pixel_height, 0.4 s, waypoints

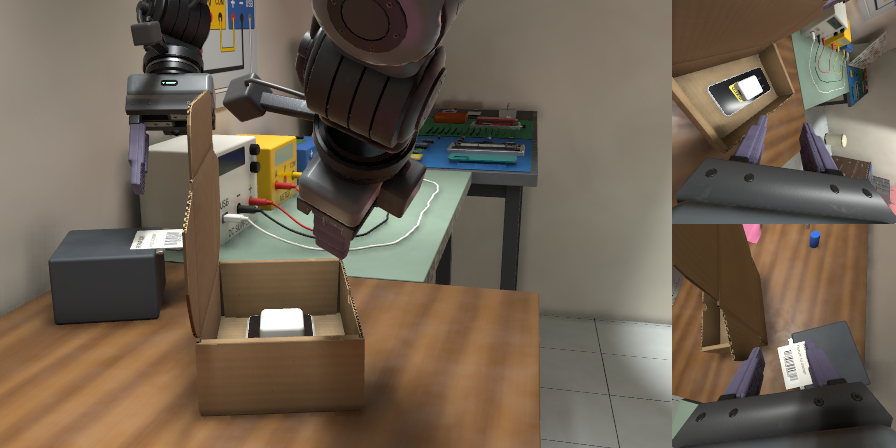R -184 165 815, 5 81 -58, -100 0 -8, 57. L 12 157 618, -5 62 79, 52 -65 55, 47. Base. Camera 312, 0 26 97, 100 0 0

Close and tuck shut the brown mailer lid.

R168179146499500500500 L376190185520459439500 B500500500
